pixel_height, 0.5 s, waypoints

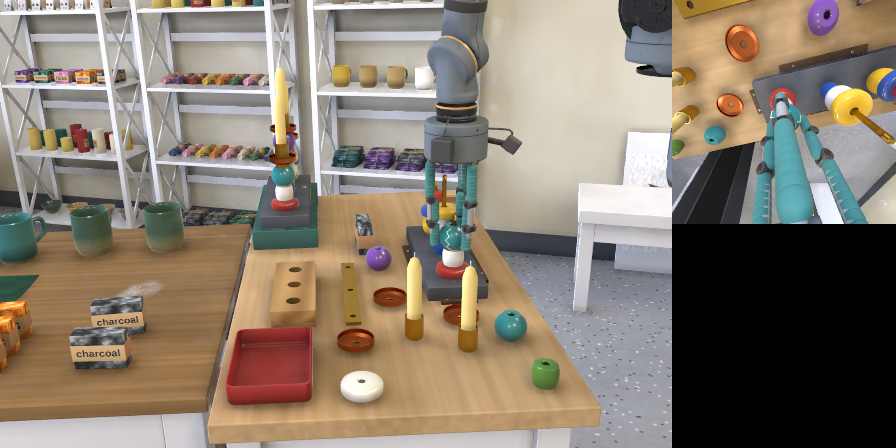R 183 426 1069, 0 100 -1, -52 1 85, 46. Base. Camera 519, -1 35 94, 100 3 0

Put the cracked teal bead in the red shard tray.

R452236094500500500498 B500500500
